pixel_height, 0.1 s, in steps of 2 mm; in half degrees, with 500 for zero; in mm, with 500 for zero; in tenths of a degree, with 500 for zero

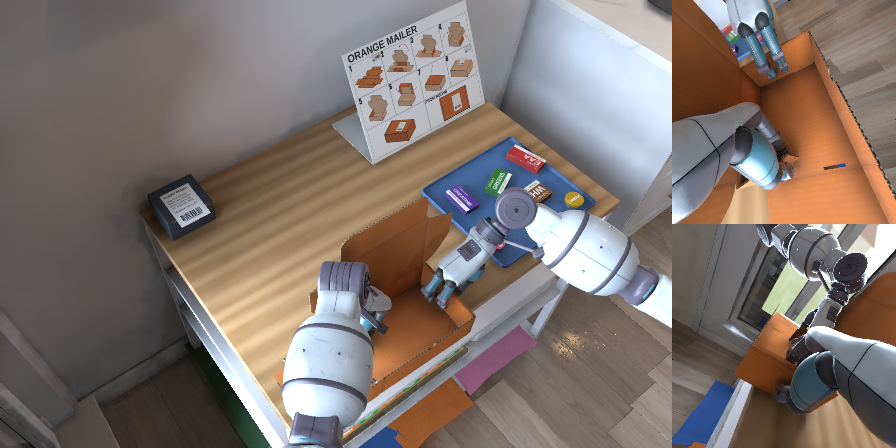R 254 1155 689, -18 98 -10, -83 -21 -52, 5, tips 23 45 151, 32 68 153, 6 73 150. L 65 1175 601, -21 95 -23, -60 -31 -73, 0, tips 23 -41 153, 30 -59 153, 6 -59 151. Base. Camera 1996, 1 79 61, 100 -1 0

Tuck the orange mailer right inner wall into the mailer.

R444297420500499500495t502526490i496478491m500497500 L358341403497500502501t501474491i499512495m500501499
